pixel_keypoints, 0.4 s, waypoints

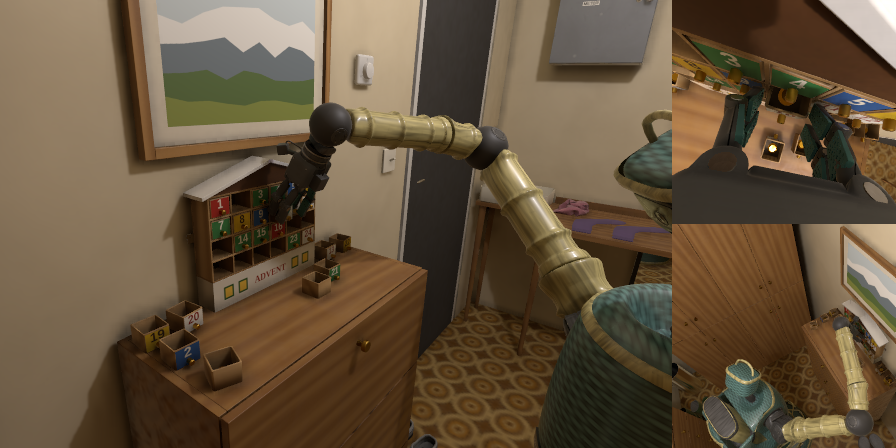R -111 -35 949, -43 72 55, 58 -24 78, 61. Camera 468, 3 -95 -32

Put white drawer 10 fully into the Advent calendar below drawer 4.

R481422484448490485471478485
